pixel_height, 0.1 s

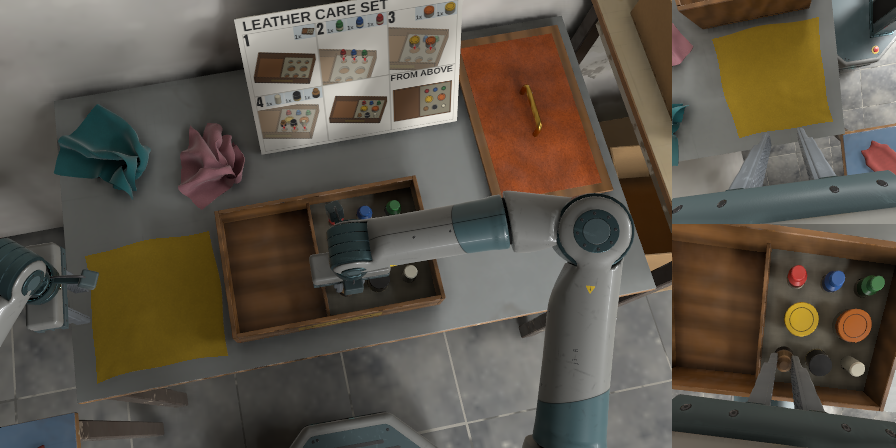R 32 1202 257, 0 100 0, 99 0 16, 23. L -438 1136 205, 0 100 0, 16 0 -99, 45. Base. Camera 1264, 1 95 30, 100 -1 0

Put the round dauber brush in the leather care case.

R346284054500500500494 L079303128500500500500
